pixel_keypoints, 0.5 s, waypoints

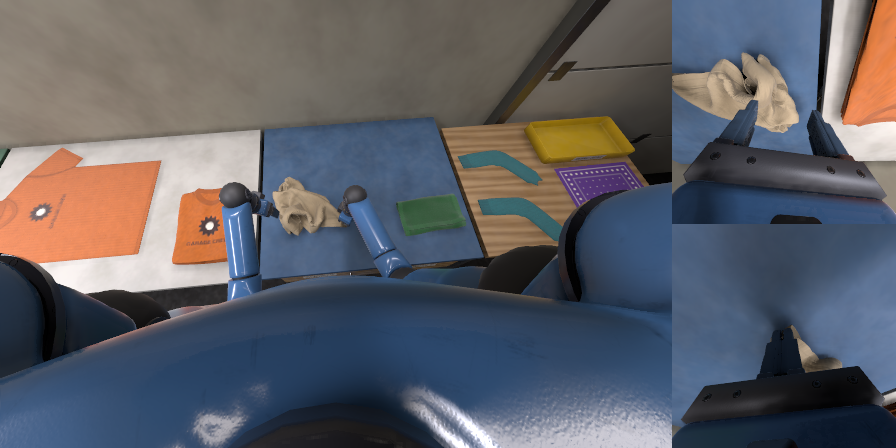R 45 -12 942, -8 35 93, -49 80 -34, 3. L -257 -45 824, 6 13 99, -97 -22 9, 70. Base. Head -6 67. Camera 1725, 0 -39 -92

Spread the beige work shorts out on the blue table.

R514476491512488495507498490 L415471499418476499441485499 B500500500
